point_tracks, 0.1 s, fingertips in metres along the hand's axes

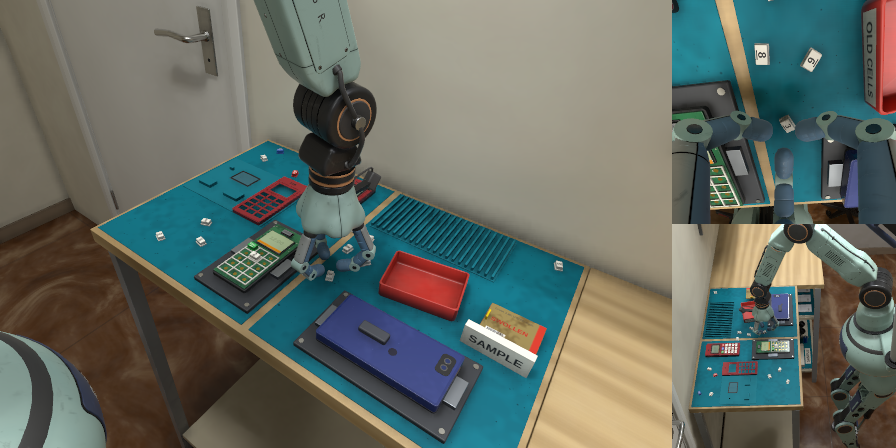R -12 65 652, -4 79 61, 31 60 -74, 24, tips 0 -20 133, 17 10 133, -17 10 133. Base. Camera 471, 4 -79 -61
0: (329.8, 200.7, 0.578)
1: (323.0, 256.1, 0.669)
2: (331.5, 275.5, 0.636)
3 thumb: (0.000, -0.020, 0.133)
4 index: (0.017, 0.010, 0.133)
5 middle: (-0.017, 0.010, 0.133)
base: (0.000, 0.000, 0.000)

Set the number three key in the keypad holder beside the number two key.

0: (329.7, 202.0, 0.580)
1: (322.9, 257.1, 0.670)
2: (331.5, 276.5, 0.637)
4 index: (0.018, 0.009, 0.133)
5 middle: (-0.018, 0.010, 0.133)
